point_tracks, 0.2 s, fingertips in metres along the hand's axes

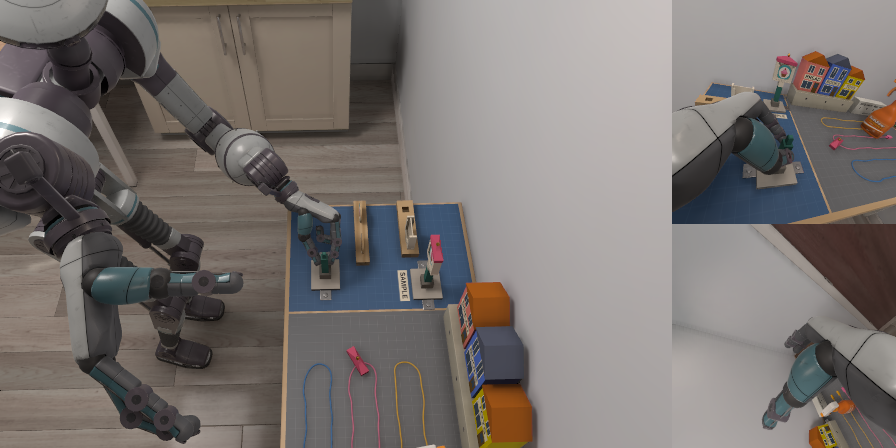R -129 124 522, 95 30 -2, -30 95 -13, 119, tips 21 -14 152, 30 130 154, 6 130 155. L -29 80 1305, 10 98 15, -99 11 -2, 1, tips 24 -44 152, 25 -74 155, 9 -56 79. Base. Camera 1220, 0 -55 -84
0: (84.2, 314.4, 0.525)
1: (224.5, 282.6, 0.531)
2: (177.2, 423.0, 0.513)
3 thumb: (0.021, -0.014, 0.152)
4 index: (0.030, 0.130, 0.154)
5 middle: (0.006, 0.130, 0.155)
10: (317.5, 207.2, 1.287)
11: (318.6, 256.7, 1.304)
12: (327.1, 255.7, 1.305)
13 thumb: (0.024, -0.044, 0.152)
14 index: (0.025, -0.074, 0.155)
15 middle: (0.009, -0.056, 0.079)
base: (0.000, 0.000, 0.000)

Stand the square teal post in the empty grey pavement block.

0: (84.6, 314.6, 0.525)
1: (224.8, 282.8, 0.531)
2: (177.6, 423.3, 0.513)
10: (317.7, 209.6, 1.295)
11: (318.7, 258.7, 1.313)
12: (327.1, 257.8, 1.313)
13 thumb: (0.027, -0.076, 0.138)
14 index: (0.030, -0.041, 0.140)
15 middle: (0.009, -0.056, 0.078)
